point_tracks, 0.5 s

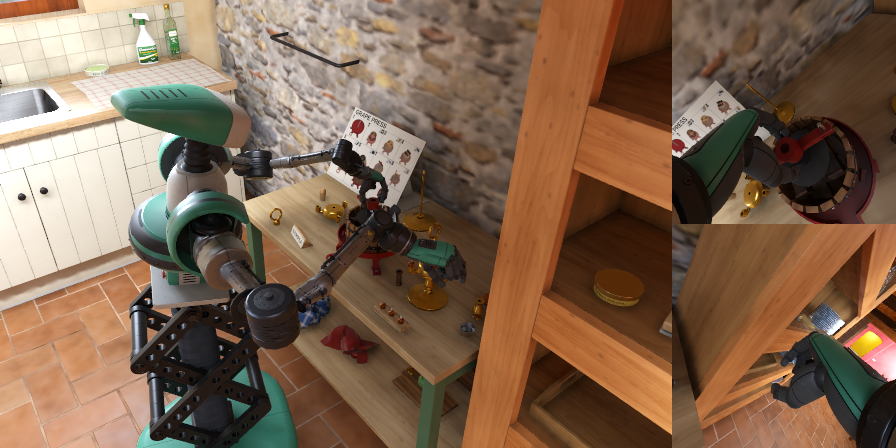R 265 129 1316, 41 81 42, 89 -25 -39, 18, tips 15 24 124, 15 70 126, 6 43 74, -10 40 66, -21 39 60. L 118 -73 1839, 2 84 55, -84 31 -45, 48, tips 15 -15 125, 24 -78 126, 7 -78 126, -10 -41 63, -21 -39 57. Base. Camera 1889, -1 -84 -55
0: (432.7, 237.5, 1.266)
1: (442.5, 281.1, 1.323)
2: (458.4, 277.7, 1.308)
3: (0.015, 0.024, 0.124)
4: (0.015, 0.070, 0.126)
5: (0.006, 0.043, 0.074)
6: (-0.010, 0.040, 0.066)
7: (-0.021, 0.039, 0.060)
10: (372.4, 166.9, 1.773)
11: (363.0, 203.4, 1.823)
12: (380.3, 197.2, 1.854)
13: (0.015, -0.015, 0.125)
14: (0.024, -0.078, 0.126)
15: (0.007, -0.078, 0.126)
16: (-0.010, -0.041, 0.063)
17: (-0.021, -0.039, 0.057)
base: (0.000, 0.000, 0.000)

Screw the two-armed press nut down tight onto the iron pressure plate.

0: (432.7, 237.5, 1.266)
1: (442.5, 281.1, 1.323)
2: (458.4, 277.6, 1.308)
4: (0.015, 0.069, 0.126)
5: (0.006, 0.044, 0.073)
7: (-0.022, 0.039, 0.059)
10: (373.1, 160.6, 1.761)
11: (363.8, 197.3, 1.812)
12: (380.8, 191.4, 1.841)
13: (0.015, -0.017, 0.125)
14: (0.024, -0.077, 0.126)
15: (0.007, -0.076, 0.126)
16: (-0.010, -0.040, 0.066)
17: (-0.021, -0.039, 0.060)
